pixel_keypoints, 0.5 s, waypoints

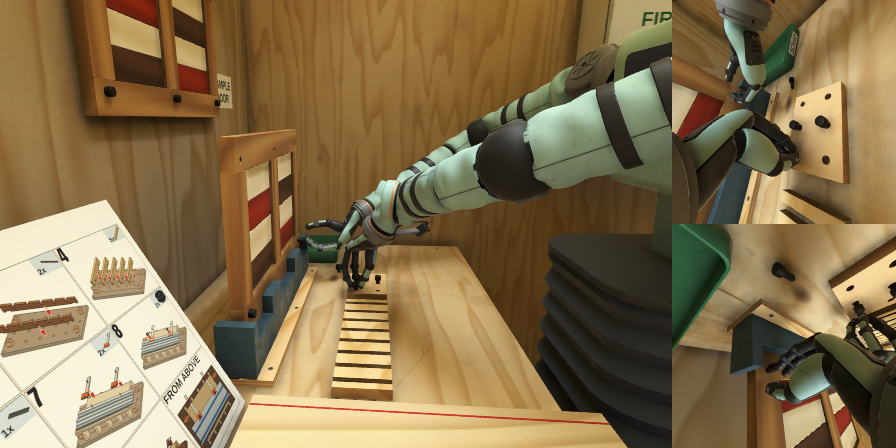R -59 22 957, -100 -6 -5, -3 88 -47, 20, tips 13 23 104, 18 55 105, 3 55 105. L 44 118 859, -10 98 15, 65 18 -74, 4, tips 14 -30 104, 18 -45 105, 3 -49 106. Base. Camera 353, -1 -97 -24

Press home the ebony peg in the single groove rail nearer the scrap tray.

R522517500470498502469526499t499501500i500500500m500500500 L527498500523587502517583497t498497499i500500499m501504498 B500500500
